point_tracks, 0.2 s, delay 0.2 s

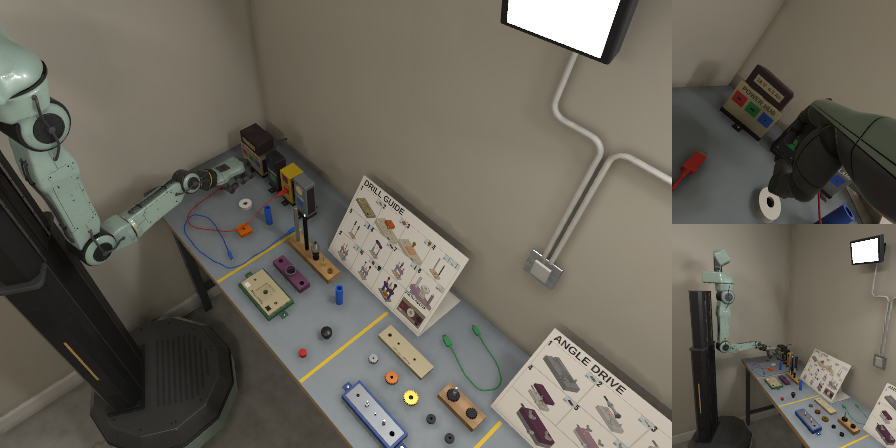R -333 -152 1805, 32 37 87, 63 -77 10, 17, tips 22 31 129, 23 81 130, 8 52 89, -13 48 79. Base. Camera 1379, 0 -64 -77
0: (224.7, 164.5, 1.701)
1: (238.5, 184.4, 1.803)
2: (245.2, 176.5, 1.807)
3: (0.022, 0.031, 0.129)
4: (0.023, 0.081, 0.130)
5: (0.008, 0.052, 0.089)
6: (-0.013, 0.048, 0.079)
base: (0.000, 0.000, 0.000)

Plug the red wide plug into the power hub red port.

0: (222.8, 164.6, 1.704)
1: (237.0, 184.1, 1.807)
2: (242.9, 175.6, 1.812)
6: (-0.014, 0.048, 0.079)
